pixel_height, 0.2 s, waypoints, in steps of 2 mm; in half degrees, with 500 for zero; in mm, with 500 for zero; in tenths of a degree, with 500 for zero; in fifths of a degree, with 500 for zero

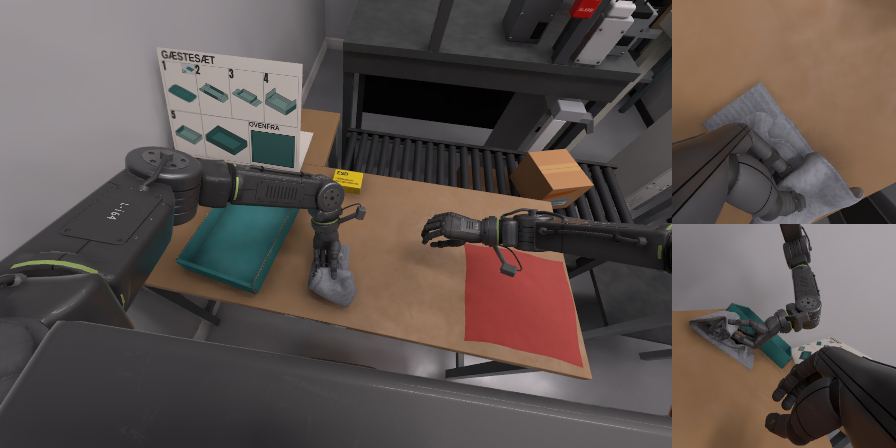R 224 590 304, -45 89 13, -85 -47 25, 12, tips 12 27 104, 18 51 105, 3 51 105, -11 52 102, -23 54 91. L -6 633 241, 5 40 -92, 2 -92 -40, 10, tips 13 -23 106, 18 -45 106, 3 -45 107, -11 -45 102, -23 -40 92. Base. Head 8 59. Camera 1472, 0 86 51, 100 0 0

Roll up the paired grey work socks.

R429241441500501500501t500500501i500500500m500500500r500500500l500500500 L332272418497496500490t500493499i500504498m500503499r500500500l500500500 B500499500
